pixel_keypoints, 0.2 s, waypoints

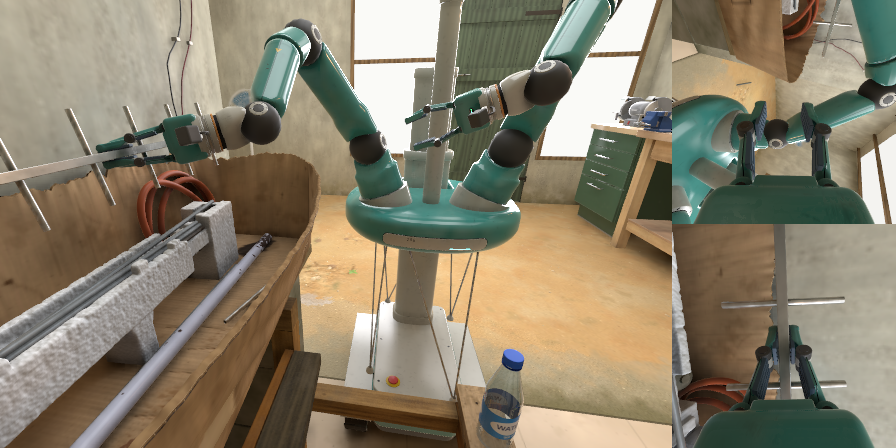R -345 -106 491, -91 30 -28, -20 -92 -33, 11. L 169 -192 664, -85 22 48, -39 -88 -28, 45. Camera 1117, -1 -93 -37

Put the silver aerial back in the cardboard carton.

R359403528283438526277420533 L640328501574339501584383501
